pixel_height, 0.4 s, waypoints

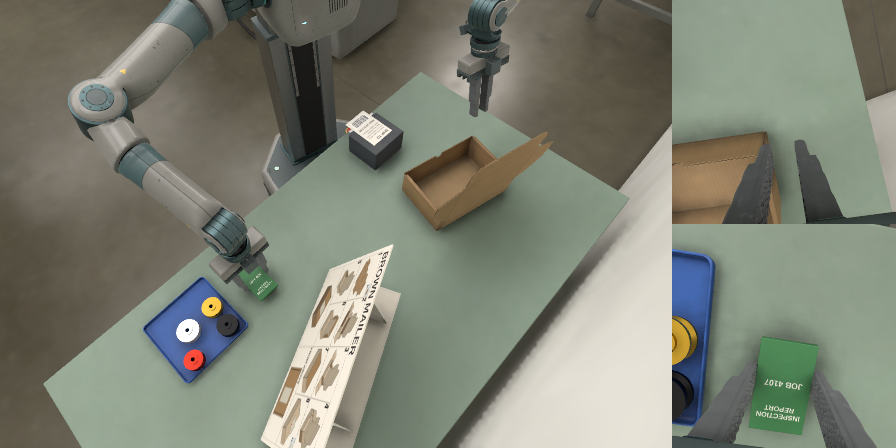R -254 971 369, 0 100 0, 69 0 73, 58. L 357 869 814, 14 97 -22, 85 -1 52, 24. Base. Camera 1000, -4 88 47, 100 5 0

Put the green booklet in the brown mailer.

R282254070500507500490 L478108131 B500500500
